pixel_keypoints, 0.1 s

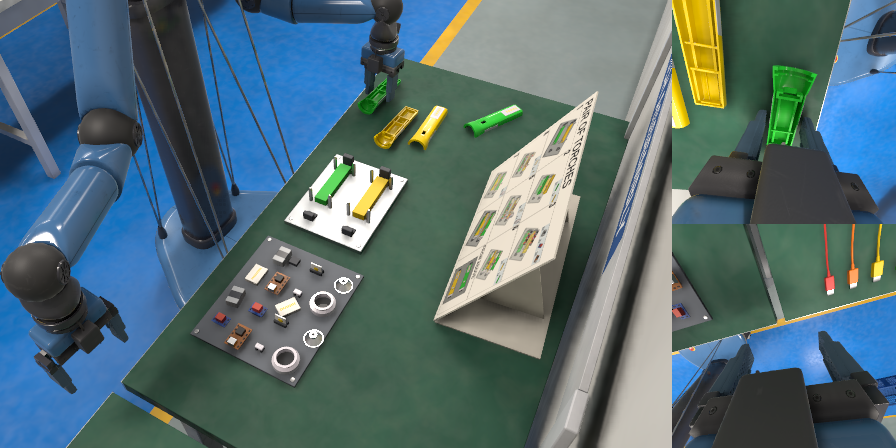R -376 208 931, 2 66 75, -56 63 -54, 94. L 111 -334 1512, -1 69 72, -84 -40 37, 50. Base. Camera 940, -2 -66 -75

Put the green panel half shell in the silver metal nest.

R231636500 L546237499534297497552306501 B500500500
